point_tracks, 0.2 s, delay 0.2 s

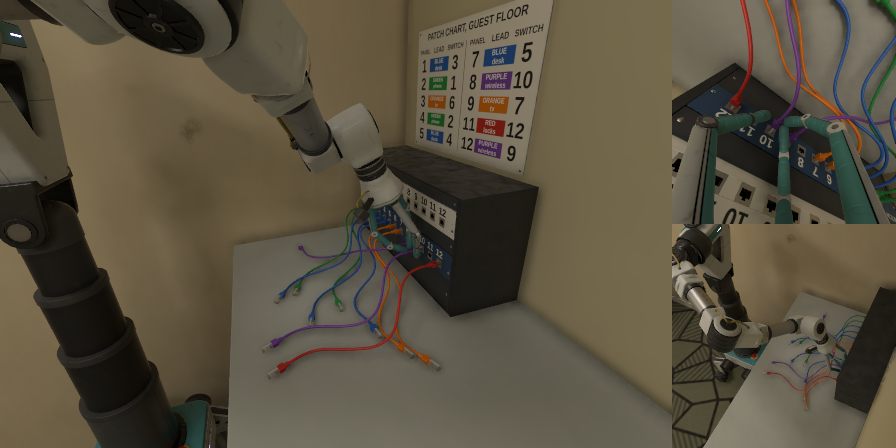R 159 53 708, 44 74 51, -42 -34 84, 15, tips 0 -29 199, 6 3 200, -6 3 199. Base. Camera 1262, -6 -92 -40
0: (387.7, 205.3, 0.646)
1: (411.8, 250.0, 0.693)
2: (402.1, 243.5, 0.723)
3: (0.000, -0.029, 0.199)
4: (0.006, 0.003, 0.200)
5: (-0.006, 0.003, 0.199)
base: (0.000, 0.000, 0.000)

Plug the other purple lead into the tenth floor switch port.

0: (385.7, 206.5, 0.647)
1: (409.1, 250.5, 0.696)
2: (401.1, 245.1, 0.721)
3: (0.000, -0.023, 0.199)
4: (0.002, 0.001, 0.199)
5: (-0.006, 0.004, 0.199)
